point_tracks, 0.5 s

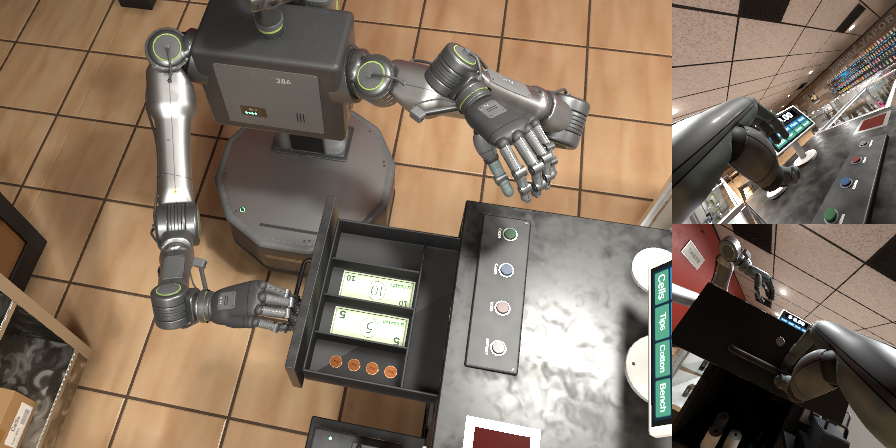R -81 160 1362, 86 23 46, 51 -31 -80, 0, tips 18 47 146, 20 62 148, 5 60 147, -14 68 144, -33 60 130. L 307 -58 1151, 40 89 23, -26 -13 96, 50, tips 18 -22 148, 25 -89 149, 5 -89 149, -15 -90 145, -32 -92 130. Camera 2118, -6 -47 -88
0: (239.4, 292.1, 1.307)
1: (292.3, 304.2, 1.370)
2: (297.0, 302.1, 1.354)
3: (0.018, 0.047, 0.146)
4: (0.020, 0.062, 0.148)
5: (0.005, 0.060, 0.147)
6: (-0.014, 0.068, 0.144)
7: (-0.033, 0.060, 0.130)
10: (491.8, 123.2, 1.124)
11: (506.2, 187.0, 1.184)
12: (527.4, 190.3, 1.117)
13: (0.018, -0.022, 0.148)
14: (0.025, -0.089, 0.149)
15: (0.005, -0.089, 0.149)
16: (-0.015, -0.090, 0.145)
17: (-0.032, -0.092, 0.130)

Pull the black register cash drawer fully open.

0: (230.9, 290.5, 1.306)
1: (284.3, 302.8, 1.369)
2: (288.8, 300.7, 1.353)
3: (0.023, 0.081, 0.129)
4: (0.024, 0.043, 0.139)
5: (0.005, 0.052, 0.143)
6: (-0.014, 0.065, 0.143)
10: (491.5, 123.0, 1.124)
11: (505.9, 186.9, 1.184)
12: (527.1, 190.1, 1.117)
13: (0.018, -0.021, 0.148)
14: (0.025, -0.090, 0.149)
15: (0.004, -0.090, 0.150)
17: (-0.032, -0.093, 0.130)
